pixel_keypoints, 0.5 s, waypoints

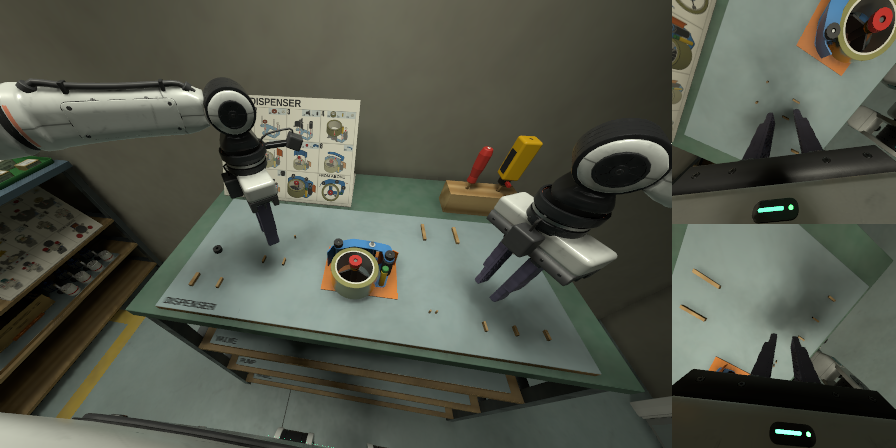R 286 113 412, 0 71 71, 30 68 -67, 27. L -148 18 496, 0 70 72, 51 62 -60, 36. Base. Head 8 45. Camera 466, 0 -70 -71

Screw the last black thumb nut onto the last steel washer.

R694528502 L400448525426517541406508499 B500500500
